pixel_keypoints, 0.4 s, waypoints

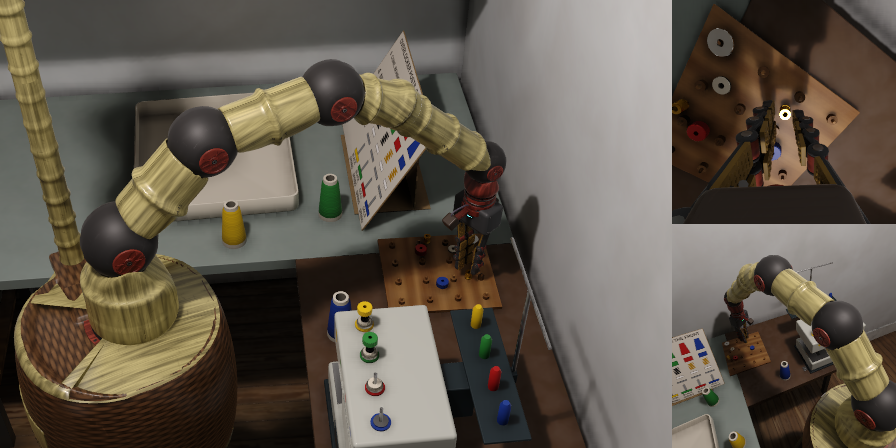R 287 81 2052, -1 73 68, 67 51 -54, 20. Base. Camera 1521, 0 -73 -69

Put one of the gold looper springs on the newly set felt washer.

R638504506625557506639572506 B500500500
